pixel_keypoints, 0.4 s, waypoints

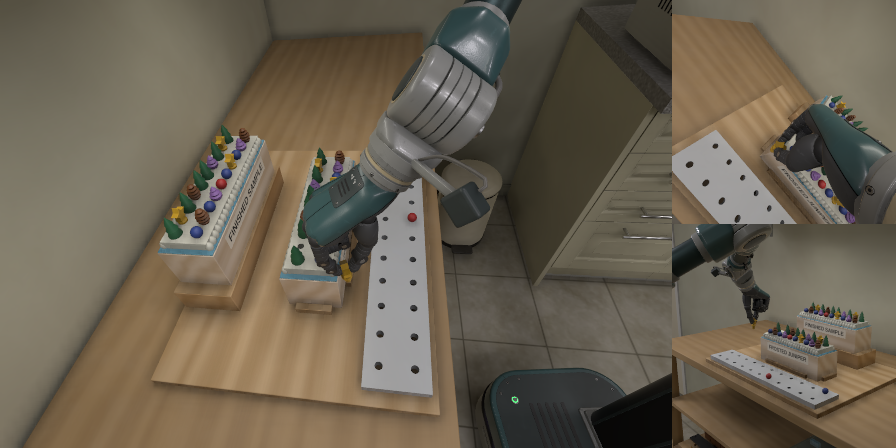R 11 53 427, 9 65 75, -97 22 -7, 0, tips 15 37 124, 16 57 126, 7 45 63, -10 42 56, -22 42 51. Camera 518, -10 -65 -75

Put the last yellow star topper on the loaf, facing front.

R446399608470502583456502591t501511496i501489496m500500500r500500500l501500500
